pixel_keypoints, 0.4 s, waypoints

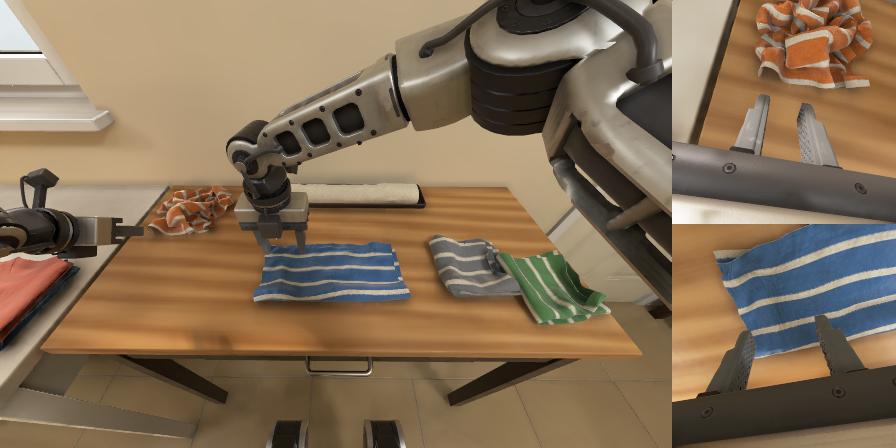R -102 46 467, 1 69 72, 100 0 -1, 59. L -437 15 496, 0 3 100, 100 -1 0, 29. Base. Head 0 46. Camera 1260, 0 -70 -72

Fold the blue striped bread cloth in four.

R421492586417551571453551571 L227509500304509500281509500
